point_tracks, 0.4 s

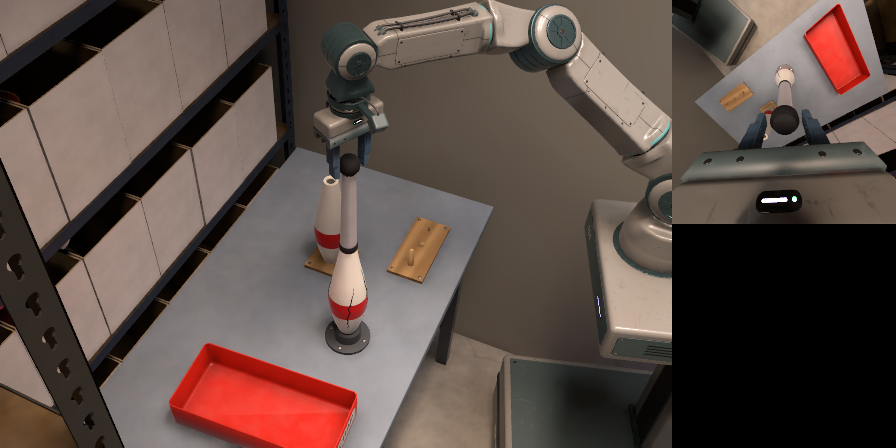R 22 -104 1273, 1 70 71, -81 42 -40, 50. Base. Camera 1325, -1 -71 -71
0: (347.9, 106.5, 1.187)
1: (364.1, 155.3, 1.287)
2: (331.4, 171.1, 1.258)
base: (0.000, 0.000, 0.000)

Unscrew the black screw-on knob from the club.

0: (347.5, 106.4, 1.187)
1: (367.3, 166.5, 1.265)
2: (328.2, 159.5, 1.279)
